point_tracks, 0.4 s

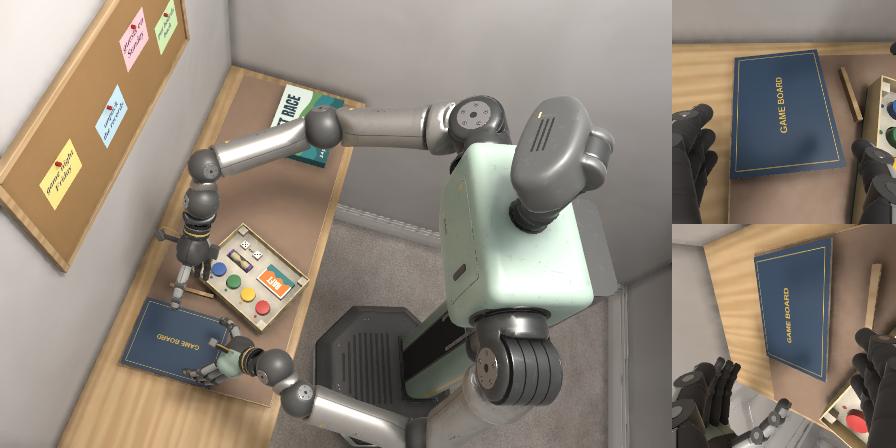R -354 150 1257, -26 86 44, 12 -42 90, 122, tips 0 -71 145, 23 69 147, 0 69 147, -23 69 147. L -297 294 1243, -74 -1 68, 40 -81 43, 122, tips 0 71 145, 23 -69 147, 0 -69 147, -23 -69 147. Base. Camera 1408, 14 -44 -89
0: (193.5, 243.6, 1.204)
1: (174.8, 302.8, 1.193)
2: (196.8, 271.0, 1.321)
3: (0.000, -0.071, 0.145)
4: (0.023, 0.069, 0.147)
5: (0.000, 0.069, 0.147)
6: (-0.023, 0.069, 0.147)
10: (240.3, 356.8, 1.162)
11: (223.7, 320.9, 1.273)
12: (193.4, 375.9, 1.212)
13: (0.000, 0.071, 0.145)
14: (0.023, -0.069, 0.147)
15: (0.000, -0.069, 0.147)
16: (-0.023, -0.069, 0.147)
base: (0.000, 0.000, 0.000)

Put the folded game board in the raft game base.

0: (195.7, 256.0, 1.264)
1: (180.1, 309.0, 1.266)
2: (196.7, 284.0, 1.367)
3: (0.000, -0.058, 0.145)
4: (0.023, 0.052, 0.147)
5: (0.000, 0.051, 0.147)
6: (-0.023, 0.052, 0.147)
10: (207.7, 376.3, 1.126)
11: (187.8, 335.1, 1.217)
12: (168.2, 383.1, 1.197)
13: (0.000, 0.058, 0.145)
14: (0.023, -0.052, 0.147)
15: (0.000, -0.052, 0.147)
16: (-0.023, -0.051, 0.147)
